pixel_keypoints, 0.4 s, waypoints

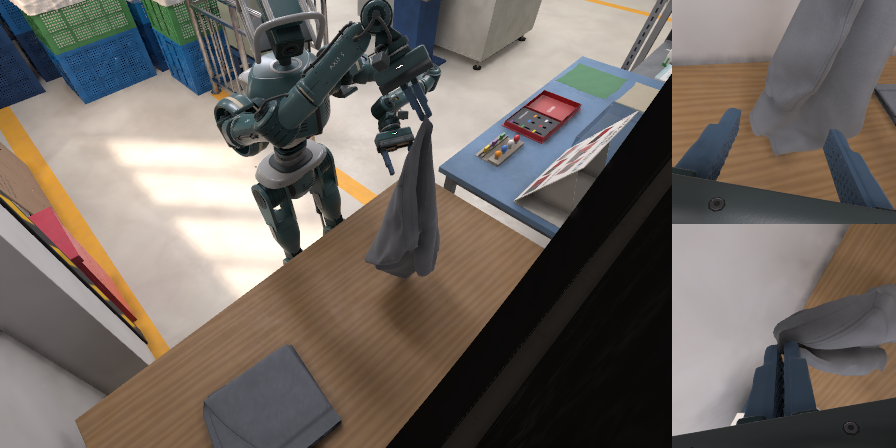R 185 -233 809, 51 82 25, -83 38 42, 3. L 208 -171 1178, 28 94 -21, -95 25 -16, 70. Base. Camera 1945, -5 -65 -76

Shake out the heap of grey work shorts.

R559254500590331502583337498 L553363500 B500500500
